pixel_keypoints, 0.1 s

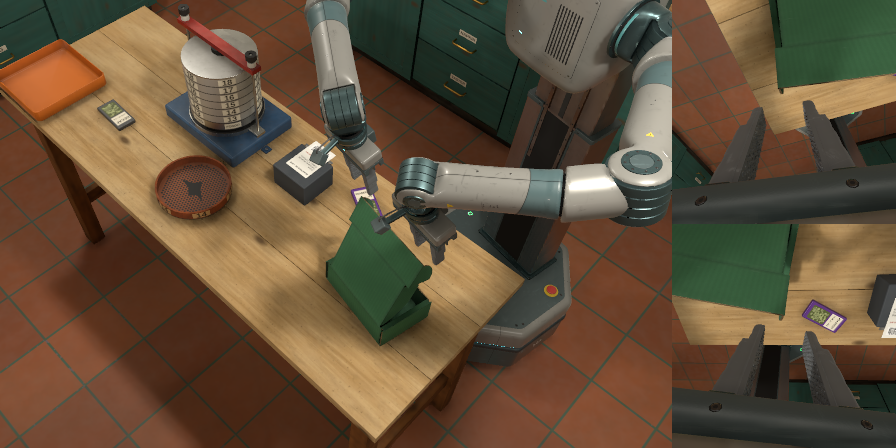R 61 -93 1451, 19 46 87, -59 -65 47, 44. L 187 50 1347, 19 46 87, -58 -66 48, 44. Base. Camera 1420, 2 -59 -80

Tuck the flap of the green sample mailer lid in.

R520401519540457518523429518 L587507519585527518604560518 B500500500
